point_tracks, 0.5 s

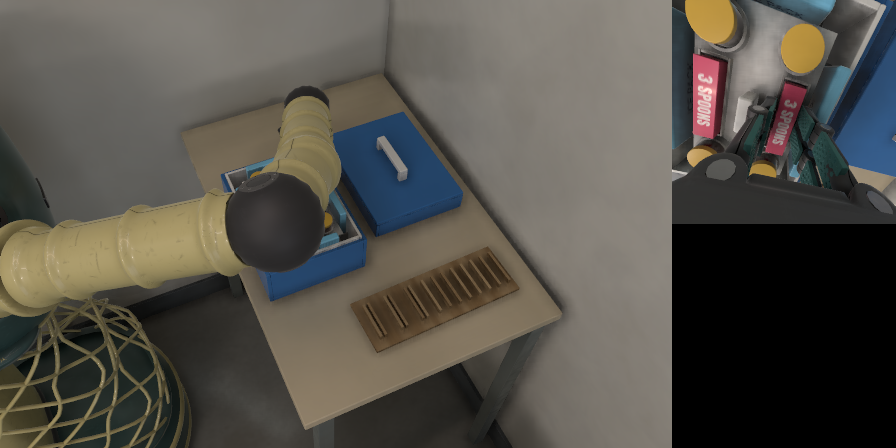R -54 -70 1360, 0 61 79, 91 -33 26, 30. Base. Camera 1161, 0 -61 -79
0: (307.8, 150.6, 1.265)
1: (298.6, 193.9, 1.354)
2: (320.4, 186.4, 1.367)
base: (0.000, 0.000, 0.000)

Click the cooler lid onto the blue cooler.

0: (315.0, 129.6, 1.237)
1: (296.2, 178.1, 1.321)
2: (336.0, 164.6, 1.344)
